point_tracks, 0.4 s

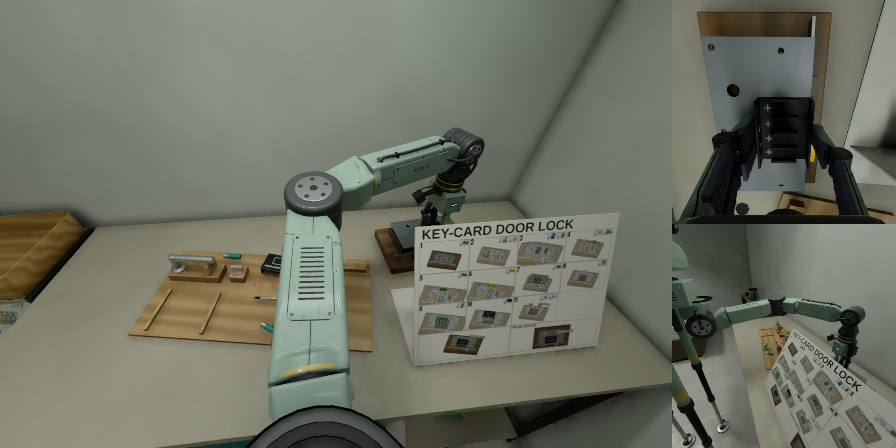R 272 17 730, 0 75 66, 19 65 -73, 56. Base. Camera 1354, 0 -75 -66
0: (443.9, 194.0, 0.650)
1: (426.1, 220.4, 0.758)
2: (438.8, 238.7, 0.702)
base: (0.000, 0.000, 0.000)

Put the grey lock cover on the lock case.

0: (442.7, 198.1, 0.658)
1: (426.0, 224.7, 0.762)
2: (436.8, 240.6, 0.714)
